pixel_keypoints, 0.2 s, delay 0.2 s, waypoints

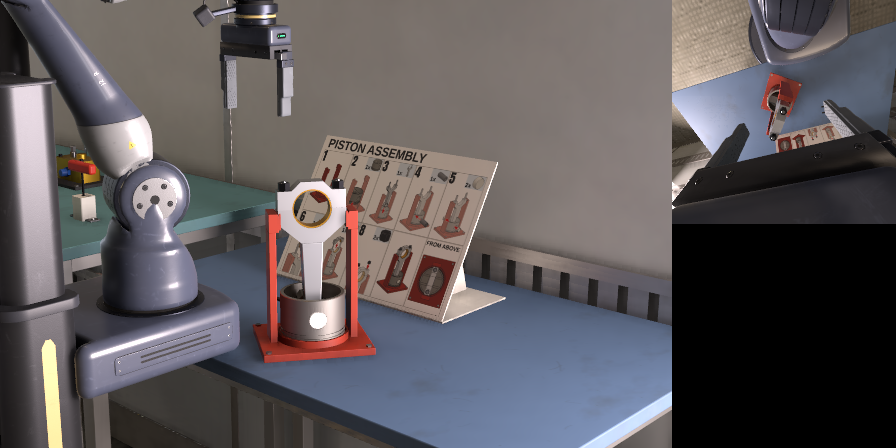R -122 -184 1626, 0 97 25, -73 -17 66, 110. Base. Camera 624, 0 -97 -25

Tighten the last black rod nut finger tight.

done
